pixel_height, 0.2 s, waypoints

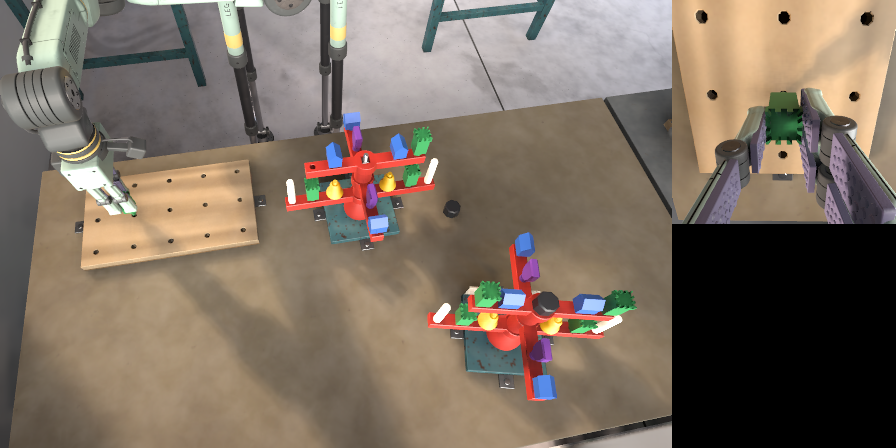R -355 694 402, 0 100 0, 19 0 -98, 22. Camera 776, 2 89 46, 100 -2 0

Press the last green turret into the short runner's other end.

R128184124500500500478
